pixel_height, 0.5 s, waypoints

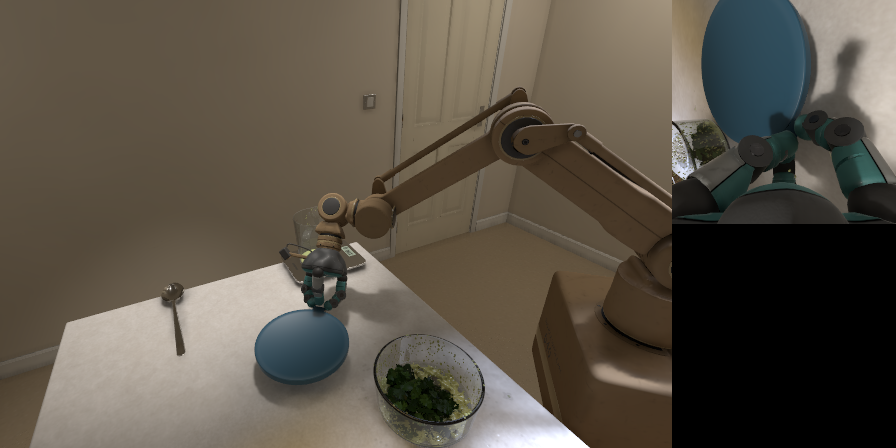R -56 515 635, -19 76 -63, 22 66 72, 11, tips 0 3 110, 19 11 118, -20 11 118. Camera 582, -1 45 89, 100 3 0

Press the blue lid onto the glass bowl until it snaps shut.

R318300067499500500489t500500500i485491487m515491488
